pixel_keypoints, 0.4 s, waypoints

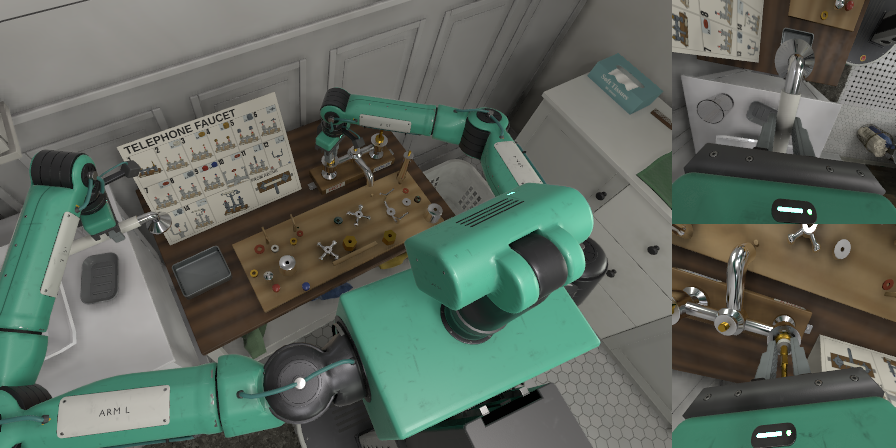R -15 -205 1252, -7 47 88, -54 72 -43, 20. L -456 14 862, -7 46 88, 49 78 -38, 23. Base. Camera 1141, 7 -46 -88

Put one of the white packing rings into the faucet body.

R497357499499388502488405497 L254464500282513505280502495 B500500500
